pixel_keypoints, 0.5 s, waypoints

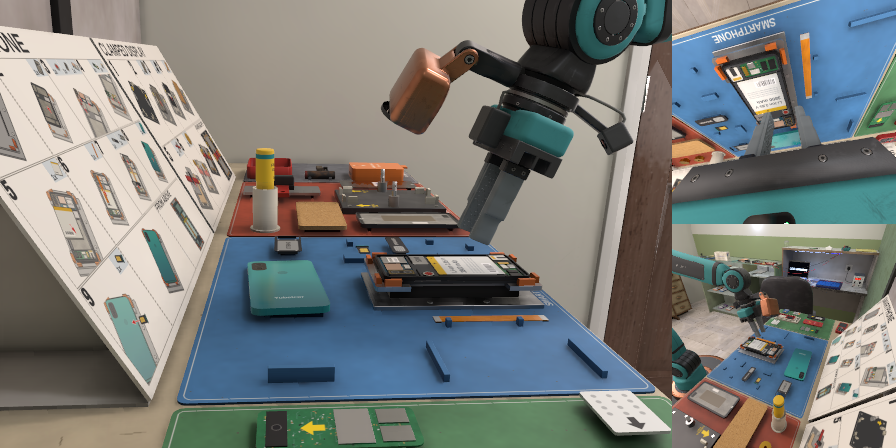R 145 1 605, -39 90 22, 9 27 -96, 31. Camera 240, 3 -96 -26

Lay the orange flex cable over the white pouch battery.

R708425442646584437660606453
